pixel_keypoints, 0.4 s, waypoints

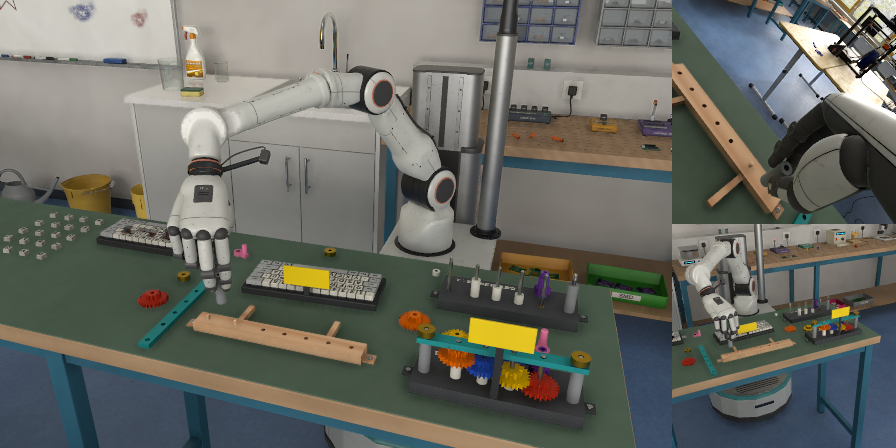R -220 103 1120, 1 93 37, 7 37 -93, 8, tips 21 51 176, 34 80 178, 9 81 178, -14 58 86, -30 57 77. Base. Camera 1513, 0 -91 -41

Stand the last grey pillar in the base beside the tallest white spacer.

R430463502434547499434554506t501511497i499493498m500495498r499501495l500501496 B500500500
